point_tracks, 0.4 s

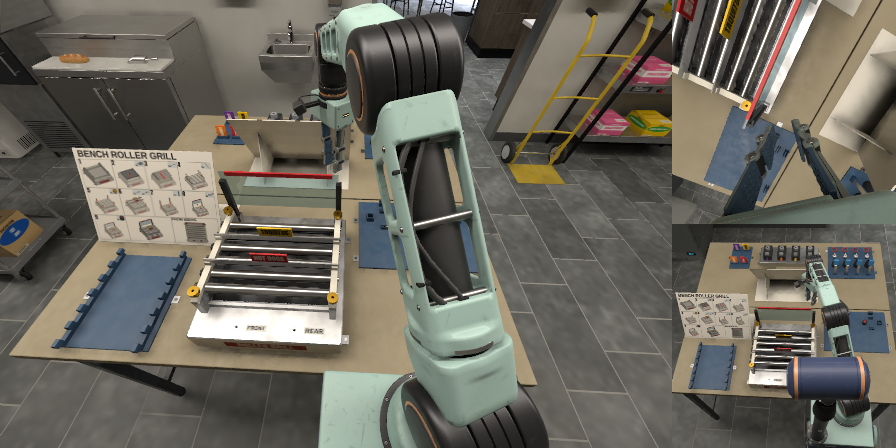R -9 -174 740, -1 65 76, -62 -60 50, 30. Base. Head 3 50. Camera 717, 0 -65 -76
0: (331.8, 119.1, 0.649)
1: (337.3, 164.5, 0.728)
2: (326.3, 155.8, 0.753)
base: (0.000, 0.000, 0.000)
head: (0.052, 0.869)

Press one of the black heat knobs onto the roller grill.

0: (366.4, 139.7, 0.706)
1: (370.6, 178.0, 0.789)
2: (354.3, 172.9, 0.804)
